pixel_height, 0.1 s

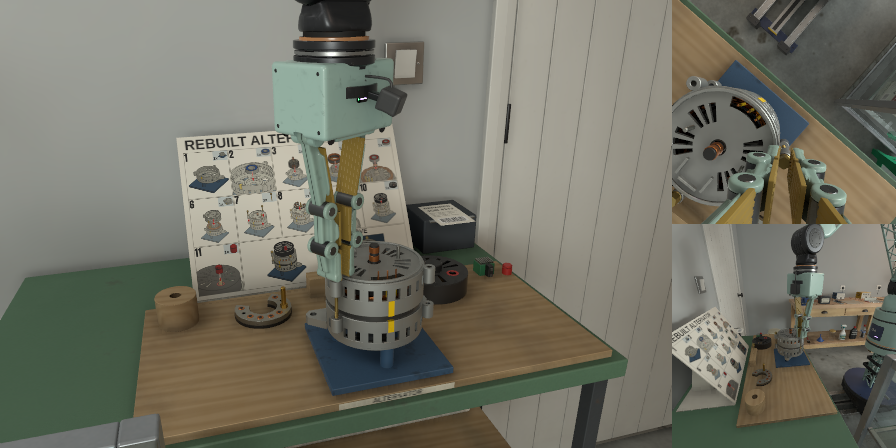R -5 286 622, -1 100 0, -67 -1 -74, 10. Camera 470, -1 36 93, 100 2 0

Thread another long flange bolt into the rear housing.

R334258184500500500511
